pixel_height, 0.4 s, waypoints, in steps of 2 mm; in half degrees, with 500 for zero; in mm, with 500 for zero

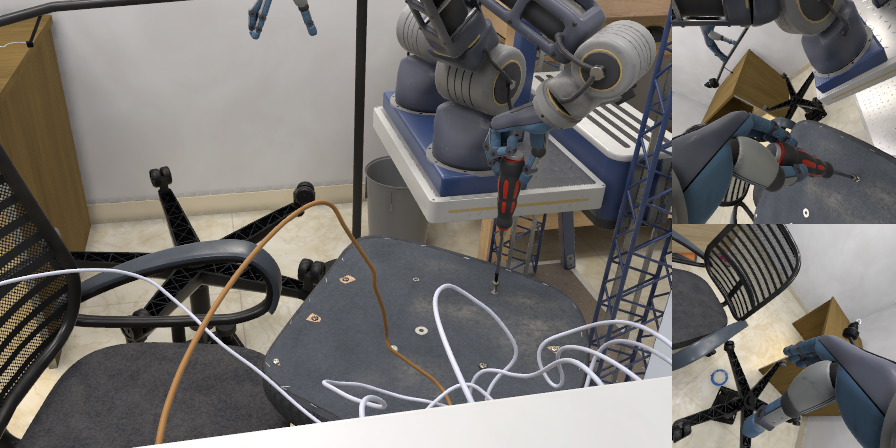R -89 337 1221, 0 100 0, -98 0 -18, 81, tips 13 -10 103, 18 89 104, 3 90 105, -11 90 102. L 243 424 855, -3 100 3, 68 4 -73, 21, tips 13 -20 104, 20 -52 105, 6 -55 105, -8 -36 47. Camera 1289, 0 51 86, 100 -1 0

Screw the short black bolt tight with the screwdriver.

R283030476500500500500 L509169433500393501484t501478494i499503499m498516493
